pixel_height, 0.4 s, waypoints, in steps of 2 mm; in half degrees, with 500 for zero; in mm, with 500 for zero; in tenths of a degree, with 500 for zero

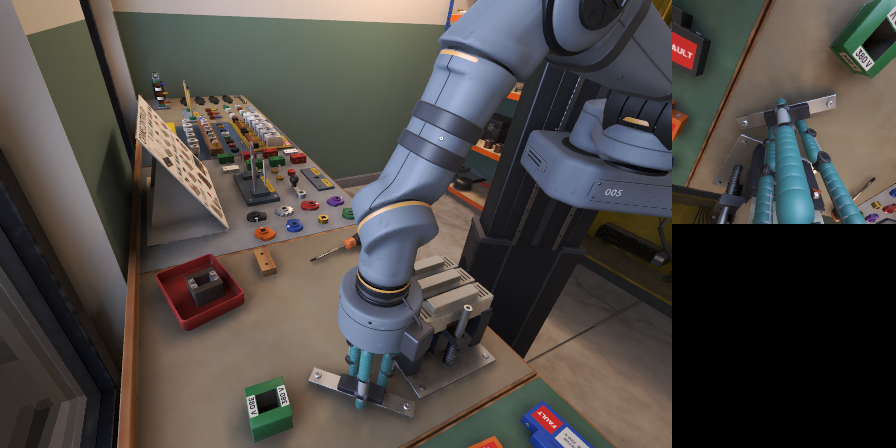R 66 473 291, -1 100 0, -98 -1 -19, 37. Base. Camera 1345, 2 54 84, 100 -4 0

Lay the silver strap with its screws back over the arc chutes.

R365382436500500500485 B500500500
